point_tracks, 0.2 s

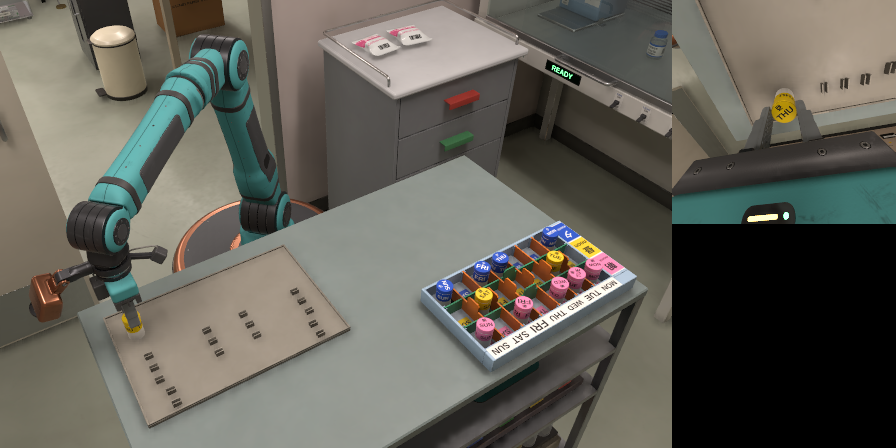R -400 175 1215, 2 75 66, 53 55 -65, 33. Base. Camera 1869, -2 -76 -65
0: (113.3, 269.5, 1.137)
1: (125.0, 304.5, 1.233)
2: (133.5, 321.9, 1.198)
base: (0.000, 0.000, 0.000)

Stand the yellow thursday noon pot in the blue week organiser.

0: (112.8, 257.2, 1.117)
1: (125.1, 294.6, 1.211)
2: (133.0, 310.3, 1.180)
